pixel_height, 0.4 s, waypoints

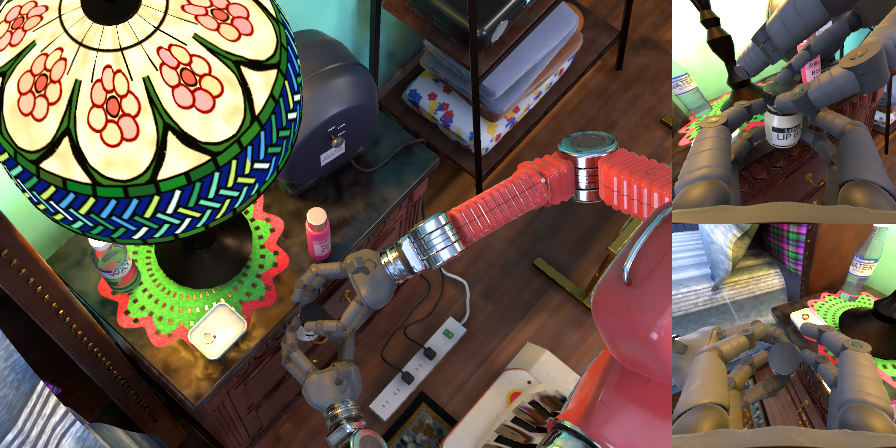R -68 1475 487, -84 41 -35, -38 0 92, 36, tips 18 -26 146, 18 26 146, -18 27 147, -18 -26 147. L -70 1529 480, -33 12 94, 92 27 29, 29, tips 19 22 146, 18 -24 146, -18 -27 146, -18 25 146. Camera 1589, -2 92 40, 100 2 0

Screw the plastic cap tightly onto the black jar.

R309311114500501500514t500494500i500507500m500503499r500497499 L309325059500501500485t499470485i499542477m499544477r498458478
